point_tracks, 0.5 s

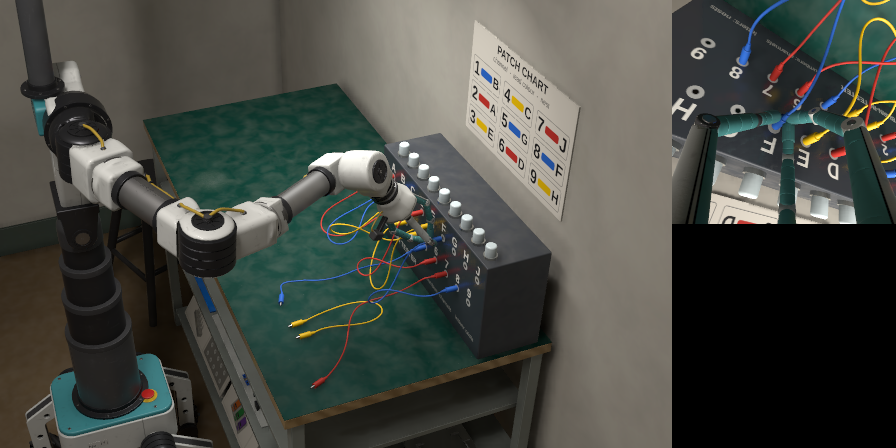R 204 33 2137, 51 47 72, -41 -60 68, 5, tips 0 -10 198, 7 5 198, -2 7 197. Base. Camera 1489, 0 -81 -59
0: (404.0, 211.7, 2.050)
1: (432.2, 241.9, 2.128)
2: (426.7, 234.8, 2.145)
3: (0.000, -0.010, 0.198)
4: (0.007, 0.005, 0.198)
5: (-0.002, 0.007, 0.197)
base: (0.000, 0.000, 0.000)

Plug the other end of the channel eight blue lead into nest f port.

0: (411.0, 215.8, 2.040)
1: (438.8, 245.5, 2.123)
2: (427.2, 227.0, 2.153)
3: (0.000, 0.016, 0.187)
4: (-0.025, -0.014, 0.180)
5: (0.022, -0.016, 0.182)
